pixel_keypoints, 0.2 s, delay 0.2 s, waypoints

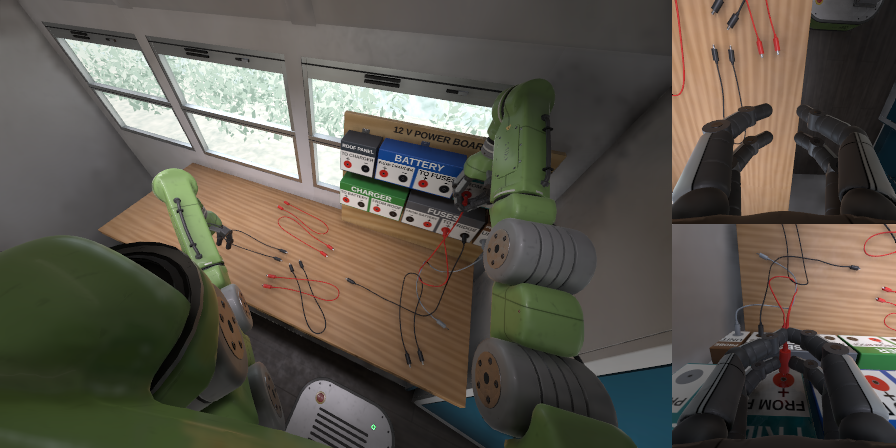R 354 -55 628, -2 69 72, -94 -26 22, 0, tips 18 0 146, 18 8 147, -18 11 145, -18 -11 145. L -364 79 713, 0 64 77, -38 71 -60, 26, tips 18 21 147, 18 -21 147, -18 -21 147, -18 21 147. Base. Camera 818, 0 -64 -76

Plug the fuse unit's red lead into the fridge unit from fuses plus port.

R650408504632467505624464505t500538466i500446447m500450457r500548457 L365499500378543504386530496t500499500i500500500m500500500r500500500 B500500500
